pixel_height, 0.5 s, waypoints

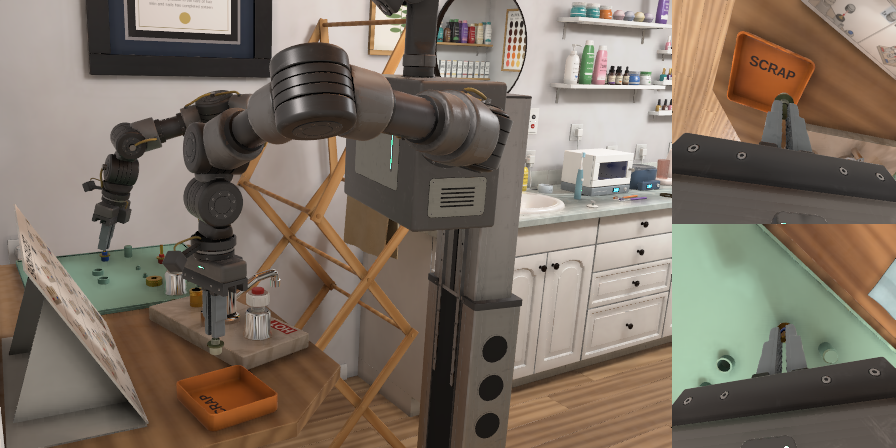R -589 496 1679, -27 96 4, 13 0 99, 7. L -178 426 992, 0 100 0, -71 0 71, 7. Base. Camera 550, 1 24 97, 100 -3 0

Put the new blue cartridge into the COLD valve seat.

R103243053500500500493 L211374058500500501493 B500500500
